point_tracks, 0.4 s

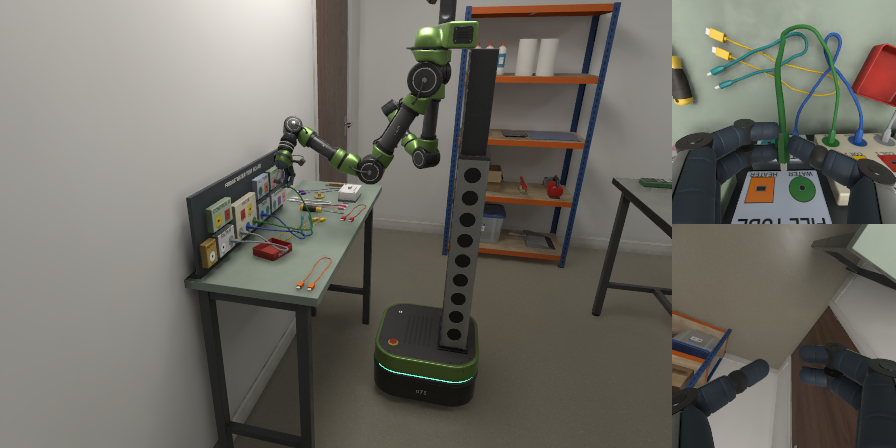R 342 -424 2369, -2 78 63, -96 17 -23, 27, tips 0 -22 130, 12 22 130, -12 21 131. L -204 -141 1711, -4 92 38, -37 34 -87, 6, tips 0 11 127, 12 -12 130, -12 -12 130. Base. Camera 1544, 0 -93 -37
0: (400.3, 125.0, 2.294)
1: (401.8, 144.7, 2.375)
2: (393.9, 145.8, 2.364)
3: (0.000, -0.022, 0.130)
4: (0.012, 0.022, 0.130)
5: (-0.012, 0.021, 0.131)
10: (283.1, 157.3, 1.665)
11: (281.6, 188.1, 1.700)
12: (284.7, 186.3, 1.722)
13: (0.000, 0.011, 0.127)
14: (0.012, -0.012, 0.130)
15: (-0.012, -0.012, 0.130)
base: (0.000, 0.000, 0.000)

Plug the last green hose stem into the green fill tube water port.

0: (400.2, 124.9, 2.290)
1: (401.7, 144.5, 2.372)
2: (393.8, 145.6, 2.361)
4: (0.012, 0.022, 0.131)
5: (-0.012, 0.022, 0.131)
10: (282.8, 157.7, 1.663)
11: (281.7, 188.3, 1.700)
12: (284.1, 186.9, 1.718)
13: (0.000, 0.002, 0.122)
14: (0.012, -0.005, 0.126)
15: (-0.012, -0.003, 0.125)
base: (0.000, 0.001, 0.000)
